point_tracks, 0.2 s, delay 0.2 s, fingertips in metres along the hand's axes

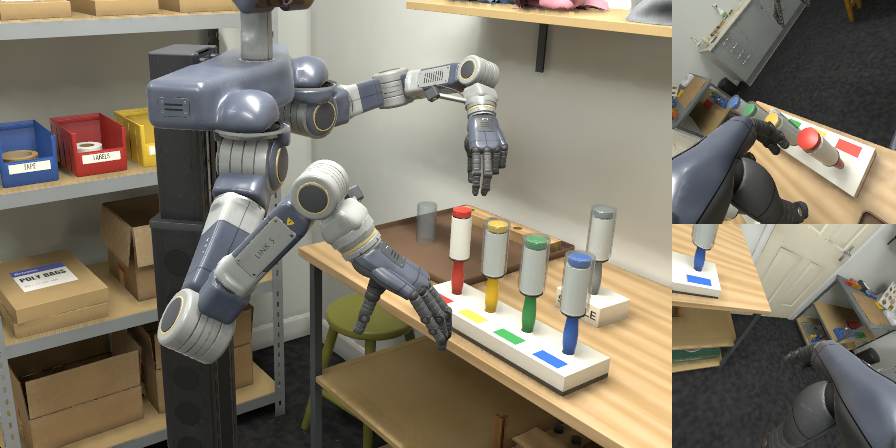R 92 151 1094, -1 94 34, 98 7 -17, 96, tips 15 -12 123, 21 106 124, 4 106 125, -13 107 122, -28 104 102. L 290 -85 1598, -1 94 34, -4 -34 94, 67, tips 15 -6 125, 24 -87 125, 6 -88 126, -10 -40 66, -22 -40 59. Base. Camera 731, 1 -94 -34
0: (402.7, 251.2, 1.053)
1: (359.1, 325.5, 1.104)
2: (440.4, 333.4, 1.084)
3 thumb: (0.015, -0.012, 0.123)
4 index: (0.021, 0.106, 0.124)
5 middle: (0.004, 0.106, 0.125)
6 ring: (-0.013, 0.107, 0.122)
7 little: (-0.028, 0.104, 0.102)
10: (479.1, 125.1, 1.557)
11: (470.5, 175.9, 1.639)
12: (479.3, 188.3, 1.557)
13 thumb: (0.015, -0.006, 0.125)
14 index: (0.024, -0.087, 0.125)
15 middle: (0.006, -0.088, 0.126)
16 ring: (-0.010, -0.040, 0.066)
17 little: (-0.022, -0.040, 0.059)
base: (0.000, 0.000, 0.000)

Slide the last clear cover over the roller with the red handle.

0: (402.6, 251.6, 1.053)
1: (359.0, 325.8, 1.105)
2: (440.3, 333.8, 1.084)
10: (463.4, 129.6, 1.657)
11: (457.7, 177.2, 1.739)
12: (462.1, 189.0, 1.657)
15 middle: (0.006, -0.089, 0.126)
16 ring: (-0.010, -0.041, 0.066)
17 little: (-0.021, -0.039, 0.060)
